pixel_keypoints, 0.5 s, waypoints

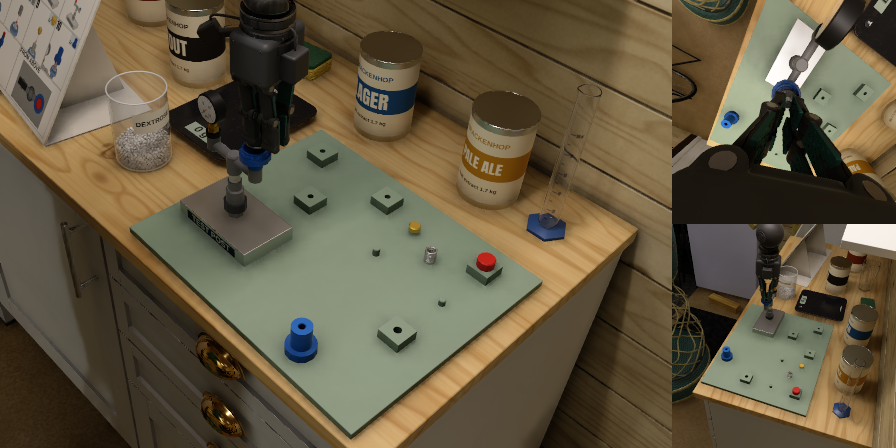R -88 -117 1027, -7 74 67, 53 -55 65, 9. Camera 827, 6 -73 -68

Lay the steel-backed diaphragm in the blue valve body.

R429248508422378509433364506
